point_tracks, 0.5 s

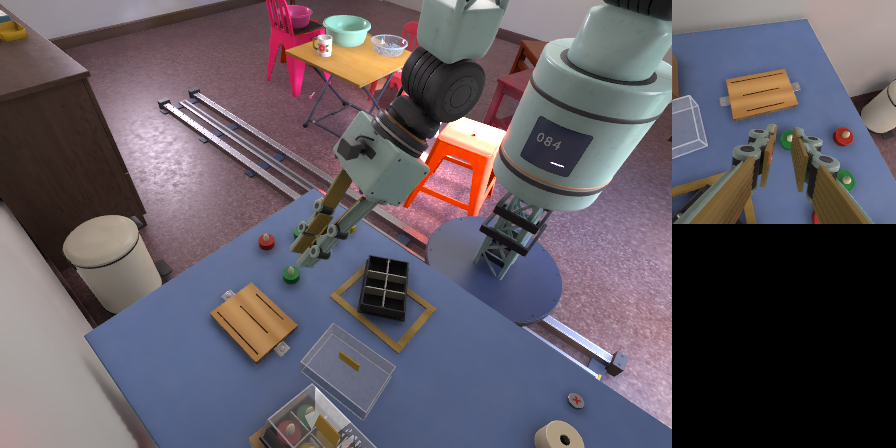R -49 44 648, -57 71 41, -40 -68 61, 22. Camera 588, 6 -69 -72
0: (347.2, 197.6, 0.598)
1: (311.2, 257.1, 0.635)
2: (302.6, 239.6, 0.661)

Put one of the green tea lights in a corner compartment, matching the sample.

0: (325.2, 197.5, 0.613)
1: (294.7, 259.3, 0.643)
2: (283.8, 243.2, 0.667)
